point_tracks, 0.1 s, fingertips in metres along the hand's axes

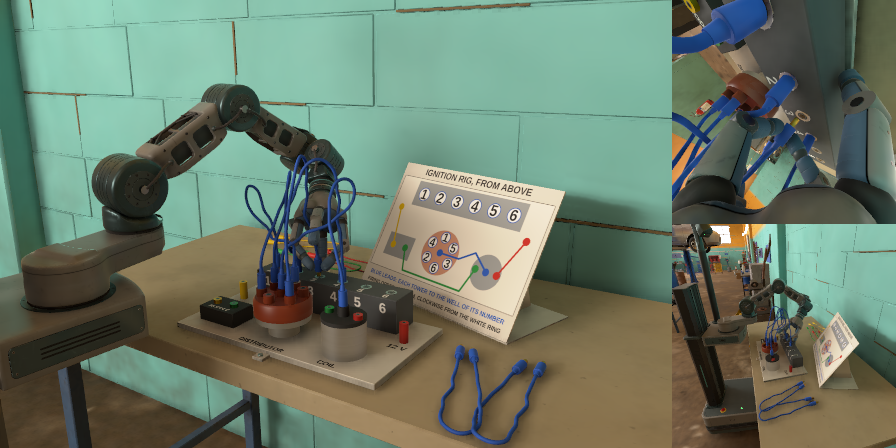R -36 79 1314, -4 85 -52, 100 0 -7, 9, tips 0 -13 156, 98 0 155, 0 15 156, -98 0 155. Base. Camera 529, -2 -96 -27
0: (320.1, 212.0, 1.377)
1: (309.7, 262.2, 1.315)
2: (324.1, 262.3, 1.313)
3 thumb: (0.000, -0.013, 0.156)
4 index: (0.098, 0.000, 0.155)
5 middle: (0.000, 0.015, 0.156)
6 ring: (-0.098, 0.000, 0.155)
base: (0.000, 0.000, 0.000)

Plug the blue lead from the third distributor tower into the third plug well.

0: (320.2, 214.8, 1.381)
1: (312.0, 264.7, 1.318)
2: (321.8, 264.8, 1.317)
3 thumb: (0.000, 0.004, 0.146)
4 index: (0.097, 0.000, 0.156)
5 middle: (0.000, -0.012, 0.139)
6 ring: (-0.097, 0.000, 0.156)
